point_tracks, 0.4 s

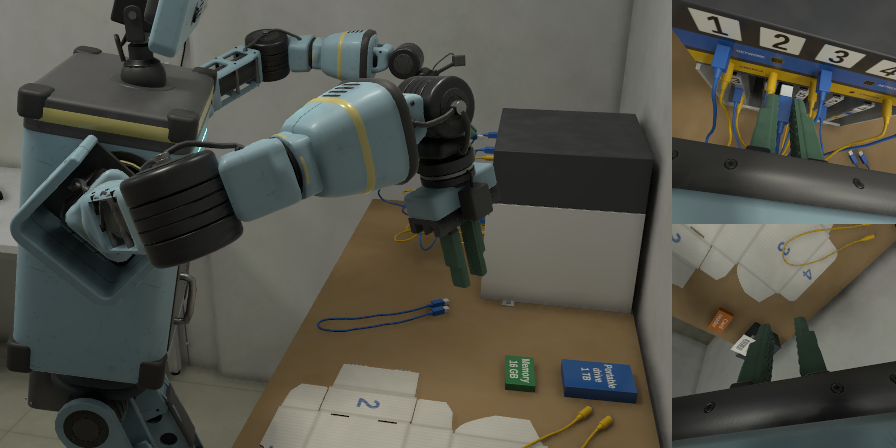R 161 57 949, 25 91 34, 72 -41 56, 22. L 294 -203 1717, 68 72 11, -24 37 -90, 13. Base. Camera 1632, -2 -92 -39
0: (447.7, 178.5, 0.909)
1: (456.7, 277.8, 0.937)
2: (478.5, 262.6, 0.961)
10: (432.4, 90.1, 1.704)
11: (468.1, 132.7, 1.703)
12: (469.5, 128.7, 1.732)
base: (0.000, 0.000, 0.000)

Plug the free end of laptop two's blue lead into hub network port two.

0: (447.8, 178.9, 0.908)
1: (456.7, 278.2, 0.937)
2: (478.4, 263.0, 0.961)
10: (437.6, 99.6, 1.719)
11: (473.2, 140.9, 1.724)
12: (474.0, 138.4, 1.742)
